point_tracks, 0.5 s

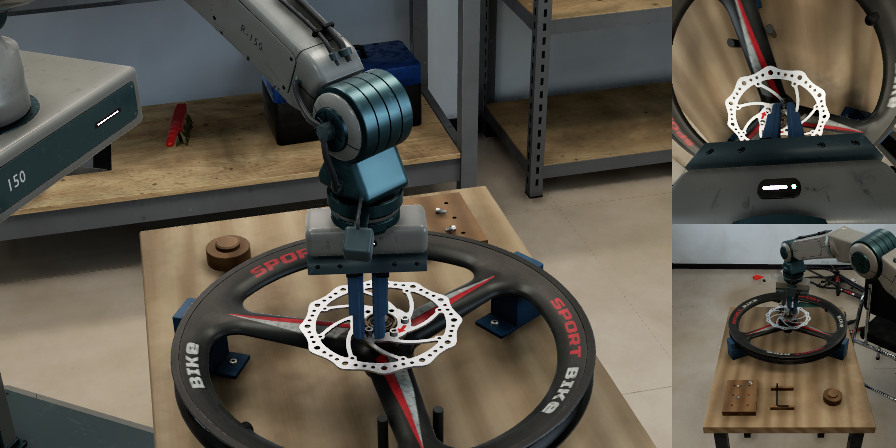R 32 98 1097, 4 86 50, -100 3 2, 8. Camera 745, -5 -86 -50
0: (364.7, 216.7, 1.036)
1: (382.4, 322.3, 1.097)
2: (353.6, 323.2, 1.097)

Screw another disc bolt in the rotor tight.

0: (364.5, 216.5, 1.037)
1: (374.0, 327.2, 1.090)
2: (362.3, 317.7, 1.105)
